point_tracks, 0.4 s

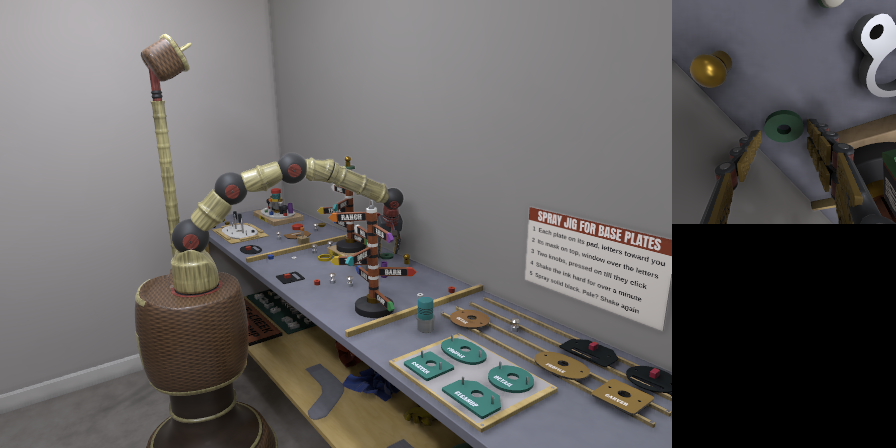R 215 111 2156, -2 75 66, -99 8 -12, 64. Base. Camera 761, -5 -96 -28
0: (388.4, 227.9, 2.077)
1: (395.7, 248.3, 2.161)
2: (376.2, 250.1, 2.151)
base: (0.000, 0.000, 0.000)

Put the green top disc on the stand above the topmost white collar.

0: (388.3, 229.1, 2.080)
1: (393.9, 249.6, 2.163)
2: (377.9, 251.0, 2.155)
